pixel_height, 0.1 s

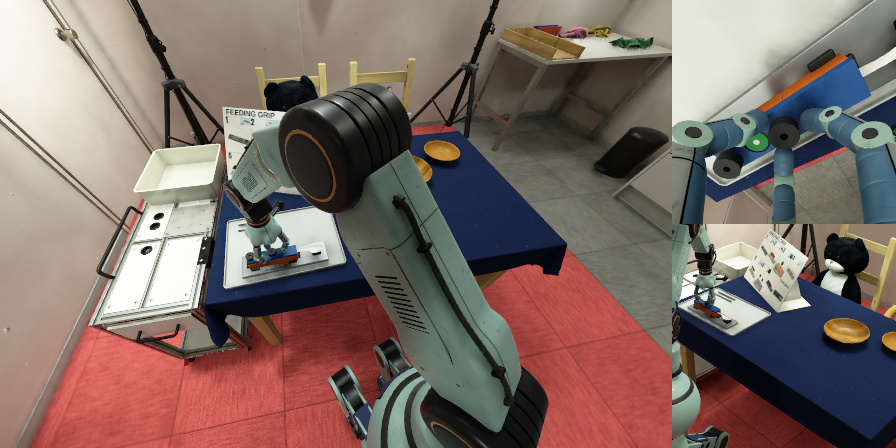R -195 608 387, -1 100 0, 62 1 -79, 31, tips 0 -23 146, 21 12 147, -21 12 147. Camera 678, 0 78 63, 100 0 0

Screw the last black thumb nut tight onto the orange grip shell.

R270250071500501500498t500502500i497498500m503498500
